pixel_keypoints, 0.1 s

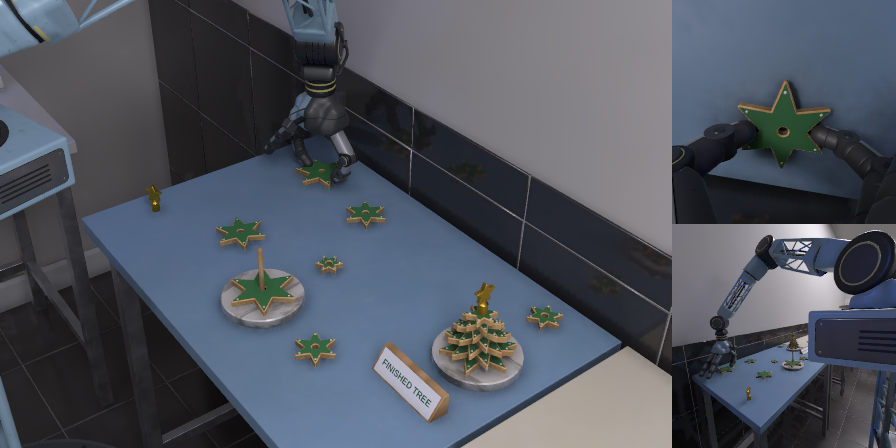R -29 -111 1841, 0 83 56, -72 -39 57, 58, tips 0 -42 166, 30 125 157, 0 39 168, -30 125 157. Camera 971, -1 -82 -57

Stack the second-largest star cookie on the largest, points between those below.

R484339500497426501472408499t500501498i500499500m500500499r500499500
